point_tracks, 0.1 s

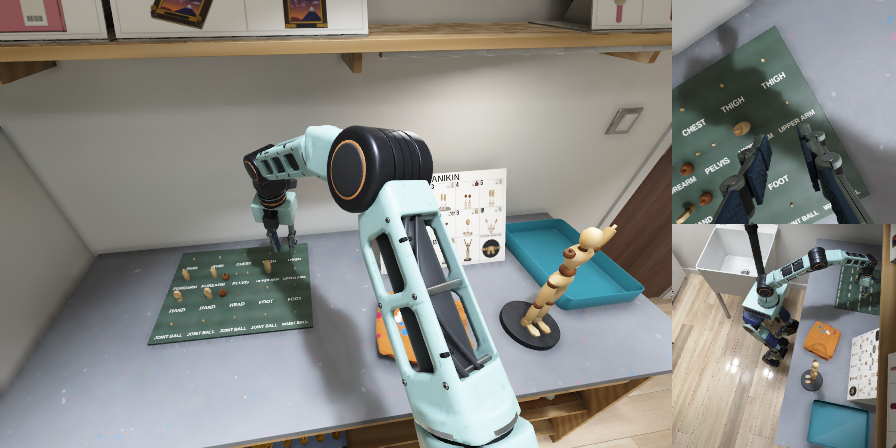R -145 61 827, 1 66 75, 99 10 -10, 32. Base. Head 3 39. Camera 1492, 0 -78 -63
0: (276.4, 215.4, 0.737)
1: (274.4, 243.7, 0.830)
2: (292.4, 245.6, 0.824)
base: (0.000, 0.000, 0.000)
head: (0.050, 0.680)

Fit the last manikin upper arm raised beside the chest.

0: (261.9, 219.9, 0.765)
1: (261.2, 246.7, 0.857)
2: (278.7, 248.0, 0.853)
head: (0.052, 0.680)
